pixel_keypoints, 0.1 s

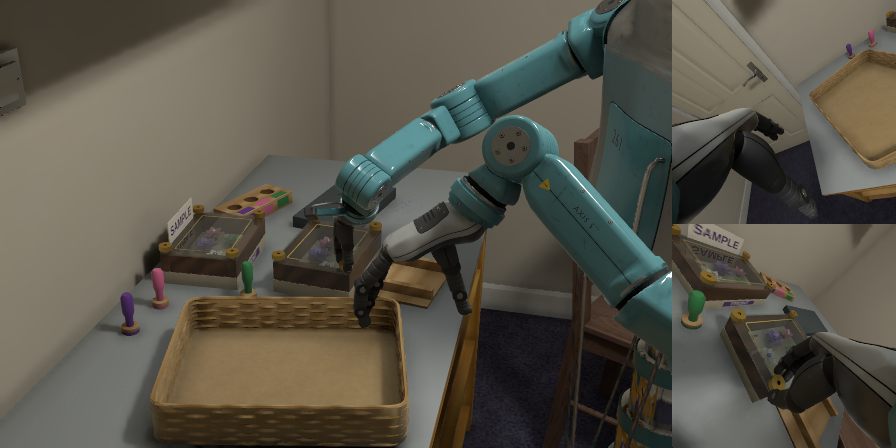R 18 67 1483, 0 91 42, -9 -42 90, 22, tips 14 28 124, 24 65 126, 6 65 125. L 91 98 957, 1 91 42, 99 -5 9, 96, tips 15 12 123, 21 -106 124, 4 -106 125. Base. Camera 1547, -1 -91 -42

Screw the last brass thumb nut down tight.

R509462501517562501502547500t500497500i500503500m500503500 L580484500
